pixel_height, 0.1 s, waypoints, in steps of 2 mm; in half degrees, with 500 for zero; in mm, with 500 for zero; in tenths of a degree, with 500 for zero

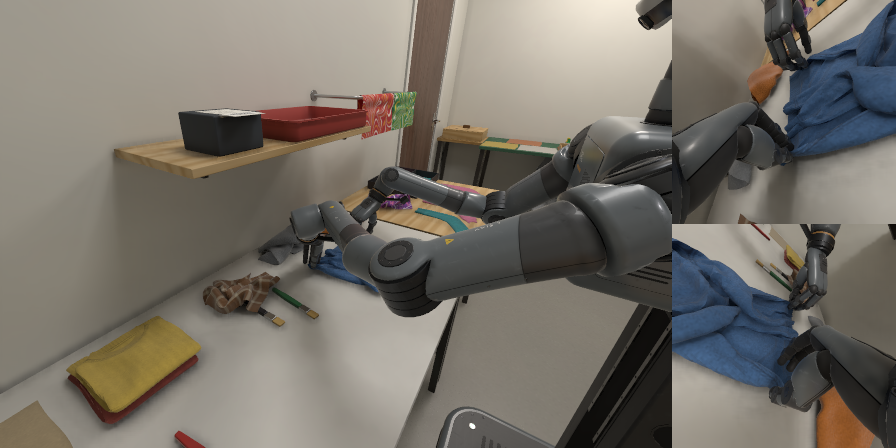R 100 496 933, -7 100 6, -82 -2 -57, 35, tips 17 21 123, 26 72 125, 6 72 124, -15 73 121. L -55 503 771, -9 100 5, -11 4 -99, 0, tips 15 -41 124, 24 -54 126, 6 -52 125, -13 -48 121. Base. Camera 1317, 1 43 90, 100 -2 0

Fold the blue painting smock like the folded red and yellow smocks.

R361229420500500499499t500499500i500500500m500500500r500500499 L314261407500501499500t509457474i498529485m500514492r500500500
